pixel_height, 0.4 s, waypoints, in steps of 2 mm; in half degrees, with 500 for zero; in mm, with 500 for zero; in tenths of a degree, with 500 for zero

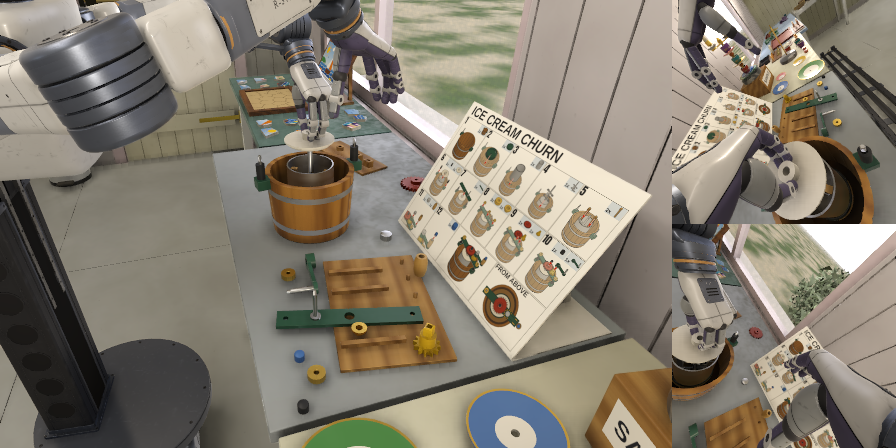R 37 229 743, 0 100 0, 68 0 74, 96, tips 15 -12 123, 21 106 124, 4 106 125, -13 107 122, -28 104 102. L -56 344 913, -2 100 -3, -54 1 84, 22, tips 15 -28 124, 24 -66 125, 6 -65 125, -10 -42 56, -22 -42 51. Base. Camera 1341, 0 53 85, 100 0 0

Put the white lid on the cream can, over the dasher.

R357101556t500500500i500500500r500500500 L309133496500500500485t501489497i499506499m500505498r500501501l500500500 B500500500
